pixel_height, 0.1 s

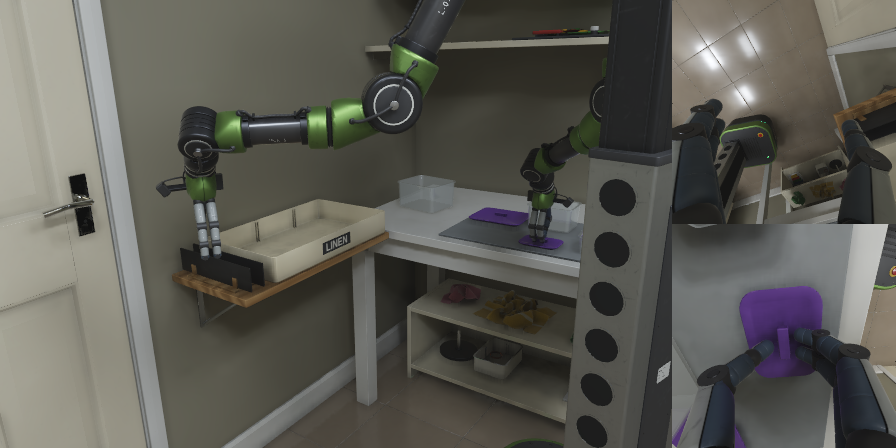R 586 562 1603, 0 100 0, -62 0 -78, 22, tips 0 -20 145, 12 19 146, -12 20 147. L -277 363 1090, -2 100 1, -33 -2 94, 126, tips 0 75 145, 12 -74 147, -12 -74 147. Base. Camera 598, -1 30 95, 100 4 0

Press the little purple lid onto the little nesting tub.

R540236032500500500499t500500500i500500500m500500500 L205238234 B500500500
